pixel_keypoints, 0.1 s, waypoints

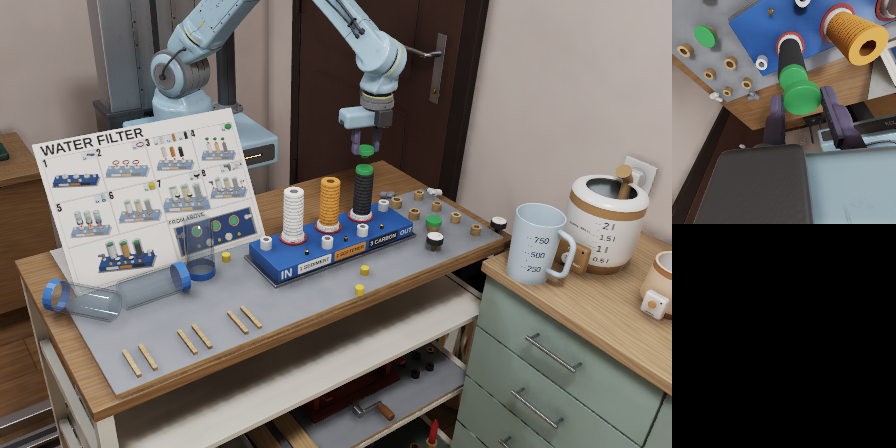R 80 -168 1380, -5 86 51, -91 17 -39, 36. Base. Camera 1584, 5 -86 -51

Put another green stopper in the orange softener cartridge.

R521306478526386478506390480 B500500500
